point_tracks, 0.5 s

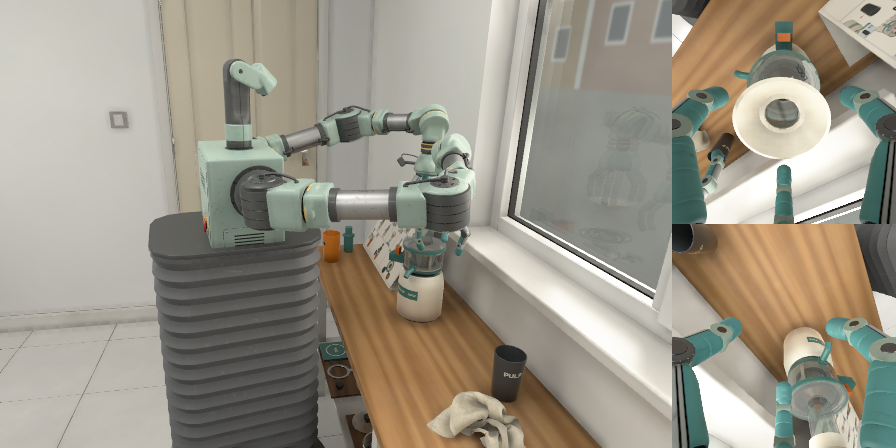R 272 52 1187, -3 95 33, -64 -27 72, 89, tips 0 -53 147, 46 27 147, -45 26 146. L 268 -60 1357, -2 95 31, 1 -31 95, 116, tips 0 66 147, 57 -33 147, -57 -33 147. Base. Camera 740, 2 -95 -32
0: (445.4, 198.4, 1.148)
1: (458.1, 249.7, 1.148)
2: (424.1, 237.1, 1.227)
3: (0.000, -0.053, 0.147)
4: (0.046, 0.027, 0.147)
5: (-0.045, 0.026, 0.146)
10: (429.3, 162.2, 1.320)
11: (422.0, 196.8, 1.421)
12: (430.2, 209.0, 1.292)
13: (0.000, 0.066, 0.147)
14: (0.057, -0.033, 0.147)
15: (-0.057, -0.033, 0.147)
base: (0.000, 0.000, 0.000)

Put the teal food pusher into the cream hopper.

0: (445.3, 198.3, 1.149)
1: (458.2, 249.7, 1.148)
2: (424.0, 237.0, 1.227)
5: (-0.046, 0.026, 0.146)
10: (418.5, 149.8, 1.416)
11: (413.2, 184.2, 1.501)
12: (418.3, 191.7, 1.405)
13: (0.000, 0.054, 0.147)
14: (0.038, -0.022, 0.147)
15: (-0.038, -0.022, 0.147)
